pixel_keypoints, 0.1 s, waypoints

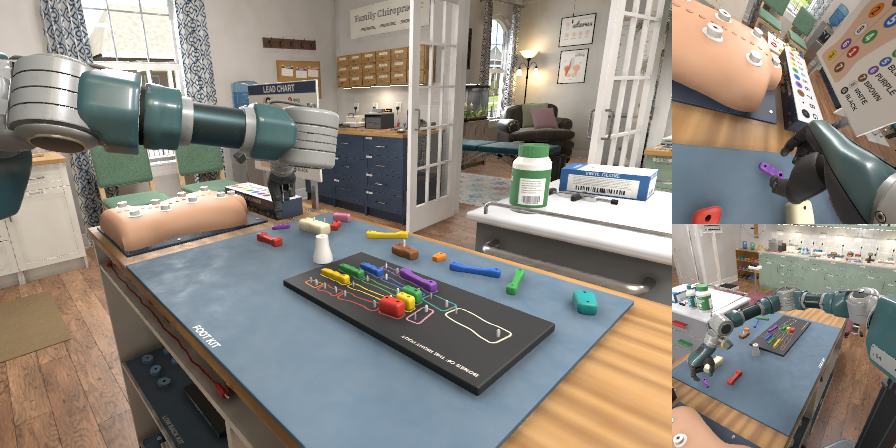R -160 -33 1138, 4 95 30, -23 -28 93, 19, tips 15 23 124, 15 70 126, 7 43 74, -10 40 66, -22 39 59. Base. Camera 362, -4 -95 -30

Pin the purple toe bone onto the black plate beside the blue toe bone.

R438418501442484504441480497t500502500i500497500m500501499r500500500l500500500 B500500500
